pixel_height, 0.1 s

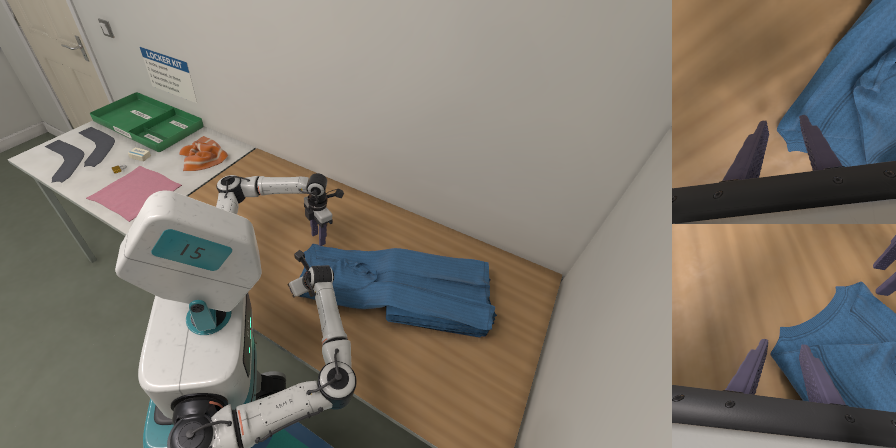R -104 1080 787, -29 83 48, 85 0 52, 48. L -50 1077 1014, 0 100 0, 52 0 -85, 47. Base. Camera 1129, 1 70 71, 100 -2 0

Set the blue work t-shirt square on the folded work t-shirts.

R299285049 L317236052 B500500500
